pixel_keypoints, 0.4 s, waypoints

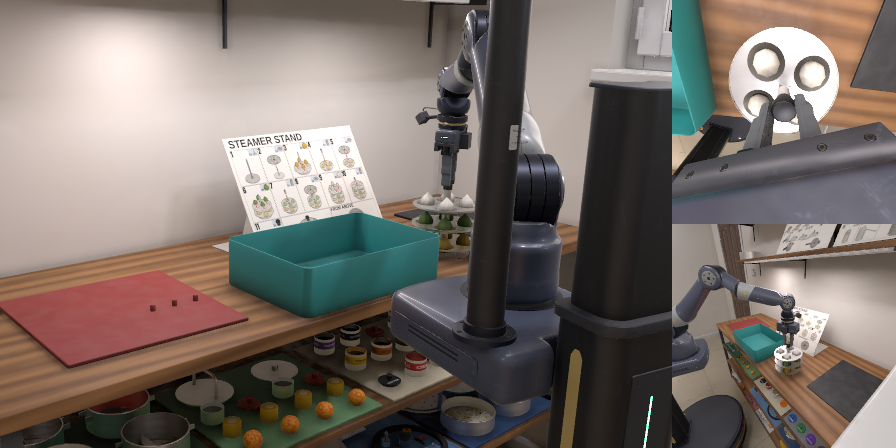R 264 -105 1844, -3 96 26, 41 -23 89, 28. Base. Camera 543, 3 -97 -26

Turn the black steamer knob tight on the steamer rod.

R614356500606432510614433490 B500500500
